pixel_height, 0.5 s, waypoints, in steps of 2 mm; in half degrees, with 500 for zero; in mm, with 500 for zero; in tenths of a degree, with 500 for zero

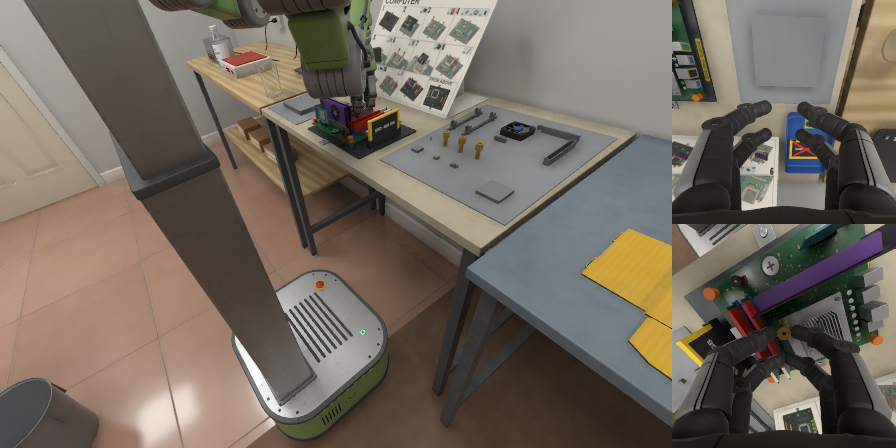R 33 320 827, 0 100 0, -17 0 99, 13, tips 18 -14 146, 18 15 146, -18 8 145, -18 -6 145. L -91 241 1113, 0 100 0, -56 0 83, 28, tips 18 22 146, 18 -22 147, -18 -23 147, -18 22 146. Base. Camera 1193, -9 66 74, 99 13 0

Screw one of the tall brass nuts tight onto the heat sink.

R360104436500420500487t500507498i500487496m500490496r500508496 L317053476500500500499i500501500m500500500r500500500 B500500500
